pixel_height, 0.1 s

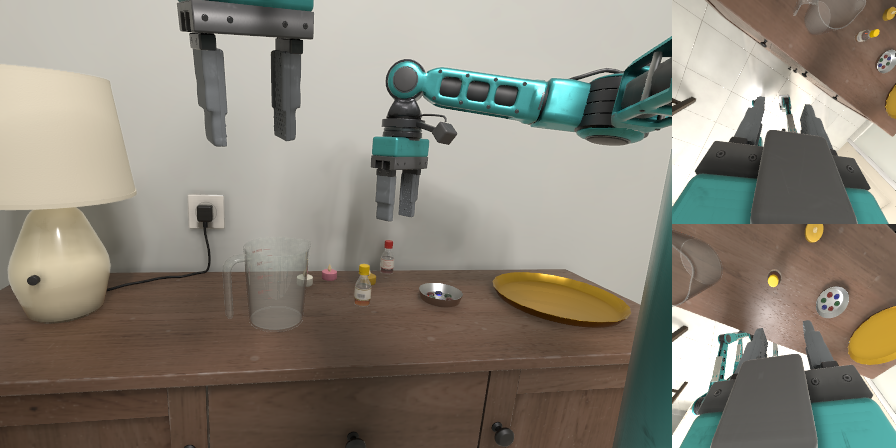R 109 120 631, 0 100 -1, 70 0 71, 53. L -75 -4 346, -1 98 22, 84 -11 52, 53. Camera 309, 1 23 97, 100 -5 0

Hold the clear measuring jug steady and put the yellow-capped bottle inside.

R382218172501501501488 L238159283513513502488
